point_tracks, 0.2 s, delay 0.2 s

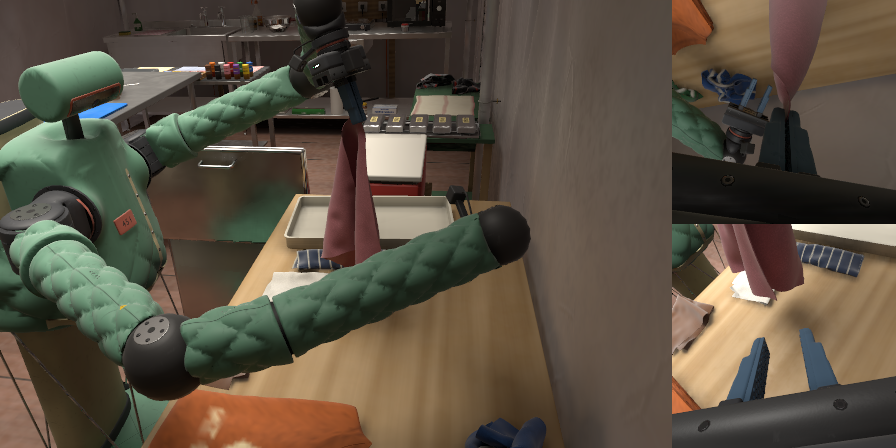R 152 64 978, -41 23 88, 84 -28 46, 31. L 40 -199 1007, 35 92 18, 65 -37 66, 2. Base. Camera 746, -4 -89 -46
0: (460.8, 245.8, 0.872)
1: (408.8, 263.0, 0.966)
2: (430.6, 254.2, 0.990)
10: (334.0, 52.3, 0.986)
11: (360.4, 114.2, 1.014)
12: (353.0, 117.1, 1.000)
base: (0.000, 0.000, 0.000)

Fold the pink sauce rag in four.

10: (334.0, 52.2, 0.986)
11: (360.1, 114.2, 1.014)
12: (353.2, 116.9, 1.000)
